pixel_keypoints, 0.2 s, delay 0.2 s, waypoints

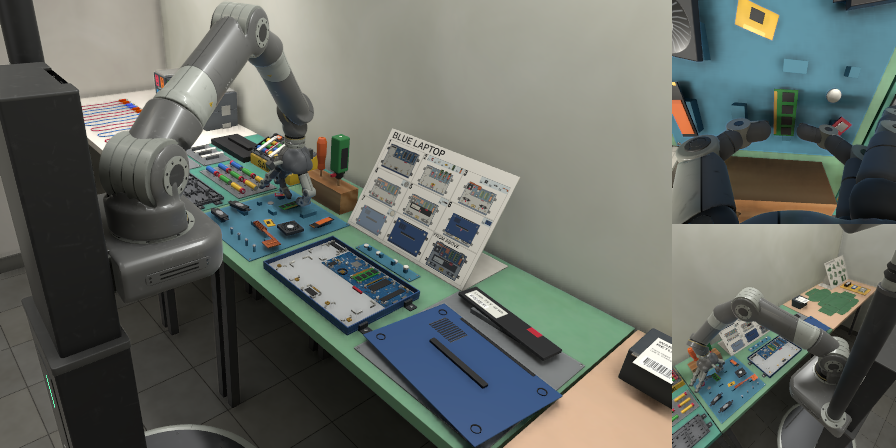R -127 -72 1627, -5 88 47, -67 -38 64, 31, tips 0 -28 158, 30 125 157, 0 26 160, -30 125 157. Base. Camera 737, 5 -88 -47

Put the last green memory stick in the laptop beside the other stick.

R458413503462472505453465502t500500500i500500501m500500500r500500501 B500500500
